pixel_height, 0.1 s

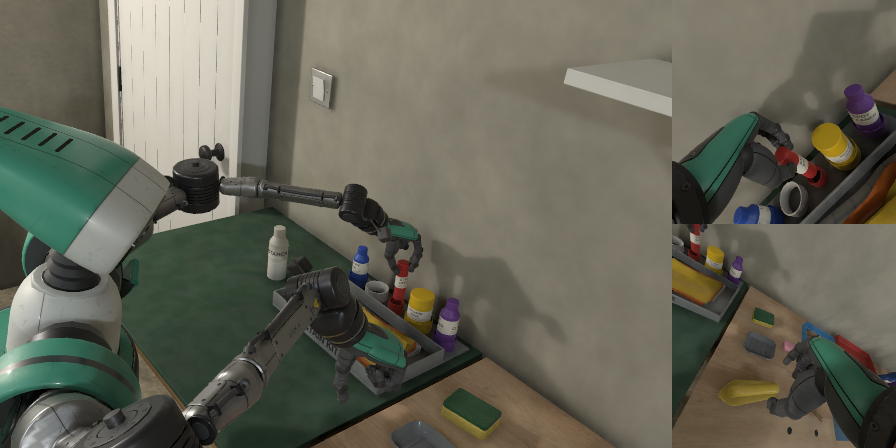R 112 630 745, 0 100 0, 91 0 42, 38, tips 15 10 124, 15 83 125, 6 43 75, -10 40 66, -21 39 59. L 233 722 1276, 20 97 12, -89 23 -40, 18, tips 15 -27 124, 24 -58 125, 7 -62 126, -11 -42 56, -22 -42 51. Base. Camera 850, 5 44 90, 99 -11 0

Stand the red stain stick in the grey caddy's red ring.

R365388220500500500499t500501500m500500500r500500500l500500500 L402271114501500503485t500482495i499506498m499510496r500500500l500500500 B500500500
